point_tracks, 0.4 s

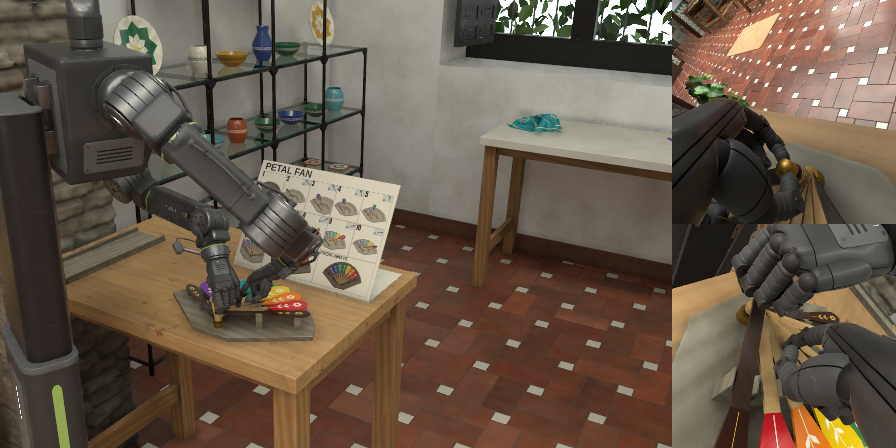R -172 189 1602, -3 93 36, -93 -16 32, 0, tips 27 66 79, 24 92 102, 4 34 54, -8 31 49, -19 32 45. L -263 196 1569, -2 93 36, -41 -34 85, 4, tips 13 -27 91, 16 -49 92, 5 -38 62, -9 -35 55, -18 -33 49. Base. Camera 1639, 2 -93 -36
0: (259.6, 257.9, 1.559)
1: (263.9, 306.6, 1.599)
2: (256.1, 304.9, 1.606)
3: (0.027, 0.066, 0.079)
4: (0.024, 0.092, 0.102)
5: (0.004, 0.034, 0.054)
6: (-0.008, 0.031, 0.049)
7: (-0.019, 0.032, 0.045)
10: (215.6, 261.5, 1.525)
11: (216.4, 308.0, 1.579)
12: (219.3, 312.7, 1.558)
13: (0.013, -0.027, 0.091)
14: (0.016, -0.049, 0.092)
15: (0.005, -0.038, 0.062)
16: (-0.009, -0.035, 0.055)
17: (-0.018, -0.033, 0.049)
base: (0.000, 0.000, 0.000)

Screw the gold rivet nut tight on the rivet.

0: (259.5, 258.7, 1.560)
1: (264.3, 307.4, 1.600)
2: (256.4, 305.8, 1.606)
3: (0.028, 0.065, 0.080)
4: (0.023, 0.089, 0.103)
6: (-0.009, 0.031, 0.050)
7: (-0.018, 0.032, 0.045)
10: (215.8, 261.6, 1.525)
11: (216.8, 308.5, 1.577)
12: (219.2, 312.4, 1.560)
13: (0.012, -0.036, 0.088)
14: (0.018, -0.041, 0.088)
